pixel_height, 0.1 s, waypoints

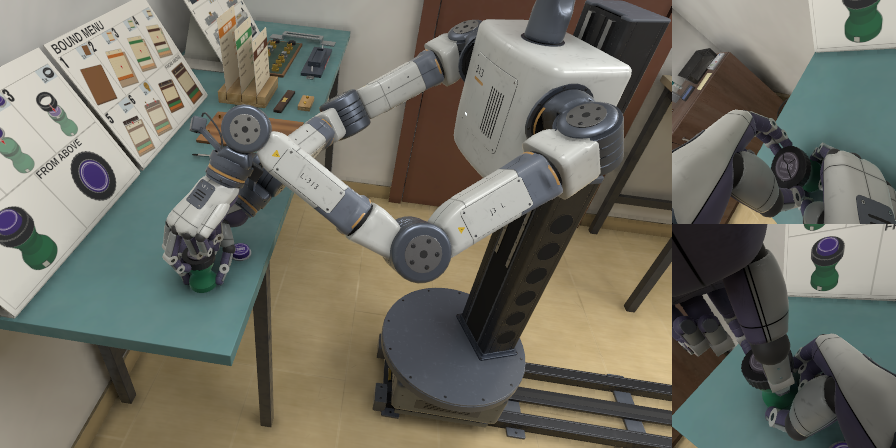R -188 585 558, 2 67 -74, -100 0 -2, 24, tips 14 20 124, 14 73 125, 6 45 63, -10 43 56, -22 41 51. L -188 526 553, 0 100 1, 66 -1 75, 45, tips 15 -16 124, 24 -76 126, 6 -76 125, -9 -40 59, -21 -40 53. Base. Camera 599, 4 63 78, 100 -7 0

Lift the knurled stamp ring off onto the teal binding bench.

R202276013499500500485t503536488i507463486m500499500r500500500l500500500 L196252076499416499486t502482497i499509499m500508498r500499498l500499499 B500500500
